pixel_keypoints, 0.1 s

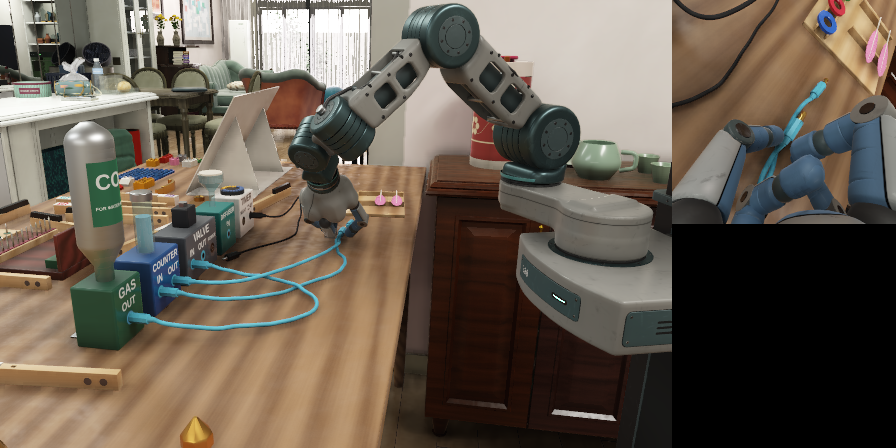R 2 11 1175, 15 55 82, 97 7 -22, 19, tips 0 -14 158, 21 0 125, 0 24 158, 23 0 99. Base. Camera 380, 0 -96 -29

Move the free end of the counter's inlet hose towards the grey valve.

R491458502490509503511511501i500500500m500501500r500500499 B500500500
